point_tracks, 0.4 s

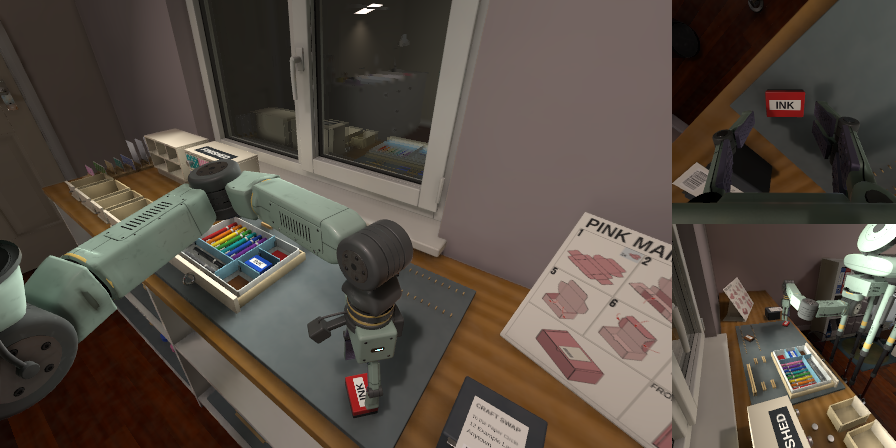R 46 243 498, 0 84 54, -20 -53 83, 75. Base. Camera 563, 0 -84 -54
0: (367.4, 323.2, 0.434)
1: (371.6, 401.8, 0.459)
2: (355.6, 347.5, 0.537)
base: (0.000, 0.000, 0.000)

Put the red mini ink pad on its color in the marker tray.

0: (364.7, 340.4, 0.457)
1: (368.9, 414.4, 0.482)
2: (353.8, 360.6, 0.561)
